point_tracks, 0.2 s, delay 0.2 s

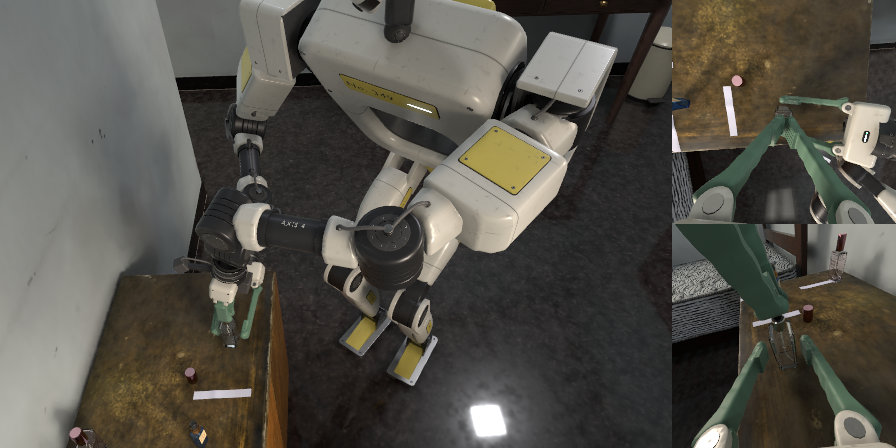R -242 243 1150, -13 94 -32, -99 -11 9, 51. L -241 194 1089, -20 66 72, 17 -70 69, 0. Camera 1030, 0 -70 -71
0: (239.8, 278.1, 1.189)
1: (244.8, 330.9, 1.147)
2: (214.8, 326.9, 1.154)
10: (227.1, 280.6, 1.002)
11: (226.0, 308.6, 1.096)
12: (223.0, 316.2, 1.082)

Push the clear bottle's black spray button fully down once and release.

0: (239.8, 275.5, 1.190)
1: (248.8, 328.6, 1.147)
2: (210.9, 323.7, 1.155)
10: (252.2, 272.9, 0.969)
11: (251.9, 293.8, 1.078)
12: (242.6, 319.6, 1.032)
